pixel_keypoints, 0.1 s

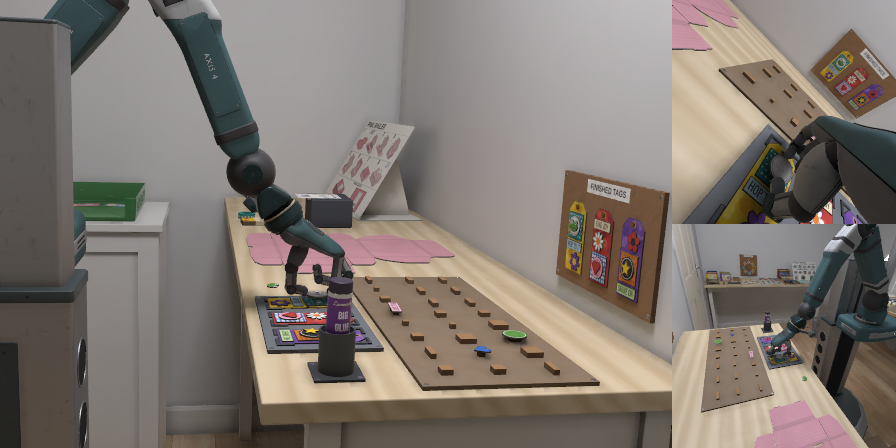R -30 121 1240, -4 99 16, 98 1 19, 18, tips 17 23 106, 17 69 107, 6 44 67. Base. Camera 343, 4 -98 -17

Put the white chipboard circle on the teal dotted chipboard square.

R483507501470614501490613501t500502499i500497499m500500500 B500500500
